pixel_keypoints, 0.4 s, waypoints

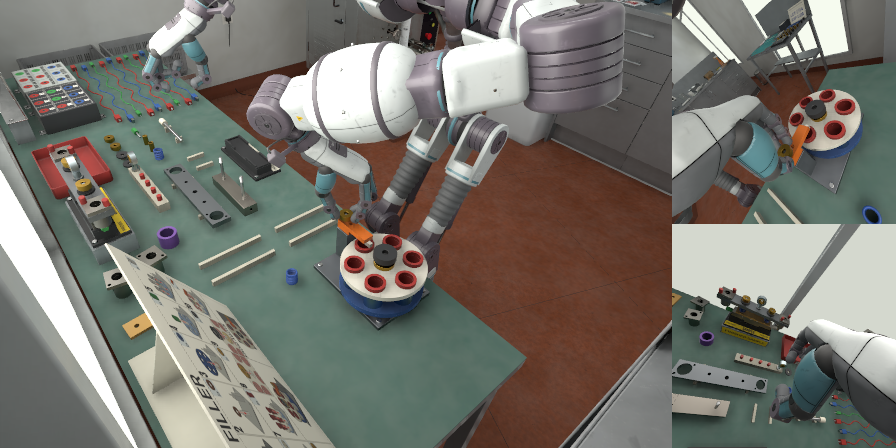R -356 -310 1027, -3 74 67, -92 24 -32, 26, tips 24 26 134, 25 90 136, 9 54 93. L 18 -25 897, 1 73 68, -100 3 -2, 19, tips 22 -39 153, 34 -78 155, 9 -78 154. Base. Camera 710, 3 -74 -67

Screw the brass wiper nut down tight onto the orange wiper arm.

R335219500355297499337300502t500500500i500500499m500500500 L508405501503479500514479499t499491498i499505498m499505498 B500500500
